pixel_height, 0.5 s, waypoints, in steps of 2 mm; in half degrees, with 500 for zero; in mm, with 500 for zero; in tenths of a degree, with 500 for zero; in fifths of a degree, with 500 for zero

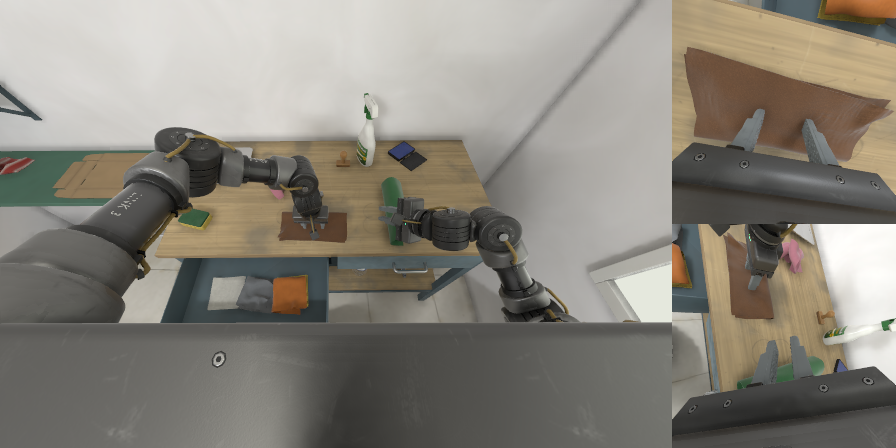R 139 544 363, -51 61 61, -1 -71 71, 18. L -82 701 417, 0 99 17, -100 0 2, 54. Base. Head 0 59. Camera 1572, 0 86 52, 100 0 0

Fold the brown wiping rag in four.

L313225432500500500500
